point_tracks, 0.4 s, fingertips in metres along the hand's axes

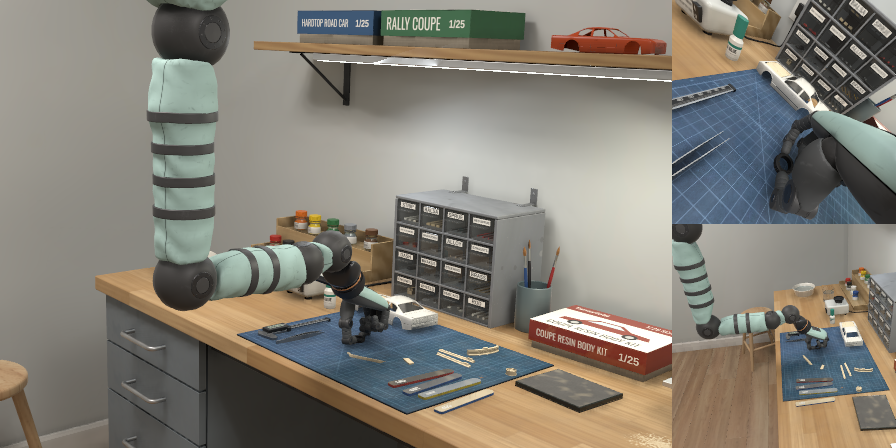R 46 234 1787, -3 98 20, 64 -14 76, 12, tips 16 27 107, 22 63 108, 5 44 70, -11 40 62, -27 38 56. Base. Camera 581, 3 -98 -20
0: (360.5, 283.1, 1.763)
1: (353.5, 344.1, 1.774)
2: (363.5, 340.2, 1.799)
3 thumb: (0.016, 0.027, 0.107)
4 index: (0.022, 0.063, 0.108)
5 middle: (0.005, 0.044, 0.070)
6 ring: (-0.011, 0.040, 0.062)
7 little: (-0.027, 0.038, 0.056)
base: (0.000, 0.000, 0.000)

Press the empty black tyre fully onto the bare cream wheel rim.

0: (360.3, 281.9, 1.762)
1: (355.2, 342.2, 1.778)
2: (361.4, 339.8, 1.793)
3 thumb: (0.016, 0.033, 0.106)
4 index: (0.021, 0.056, 0.106)
5 middle: (0.005, 0.044, 0.066)
6 ring: (-0.011, 0.041, 0.058)
7 little: (-0.027, 0.038, 0.054)
